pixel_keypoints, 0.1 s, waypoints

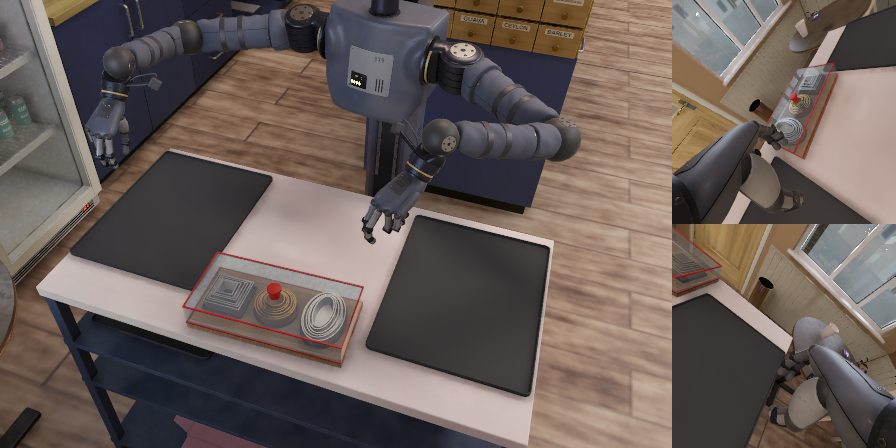R -529 -165 1461, -2 74 67, -31 64 -71, 44, tips 15 17 124, 24 76 126, 7 76 126, -10 40 66, -21 39 59. L 105 8 1259, -2 74 67, 80 -39 45, 69, tips 15 -5 124, 24 -89 125, 7 -90 126, -10 -41 66, -22 -39 60. Base. Camera 1039, 2 -74 -68

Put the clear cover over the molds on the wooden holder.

R272336500292386502275411498t500500500i500500500m500500500r500500499l499500499 L563436506573490504542513507t500501500i500500500m500500500r500500500l500500500 B500500501
